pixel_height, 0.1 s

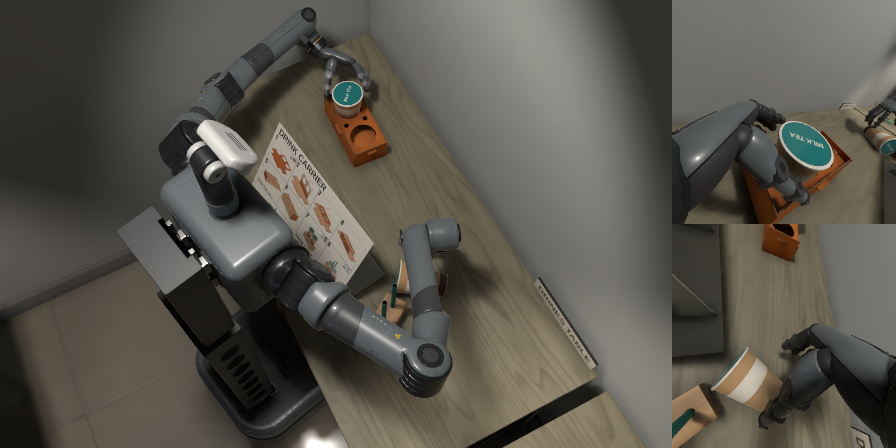R 164 1680 691, -7 93 -36, 11 36 93, 96, tips 17 -12 122, 29 103 125, 6 107 125, -18 107 121. L -39 1683 1226, 14 52 -84, -99 1 -16, 96, tips 17 13 122, 29 -106 123, 6 -107 124, -18 -107 121. Base. Camera 1792, -4 90 43, 100 4 0

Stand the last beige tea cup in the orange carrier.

R426258112t500500500i501503499m500500500r500500500 L345081125t500500500i500500500m500500500r501500500 B500500500
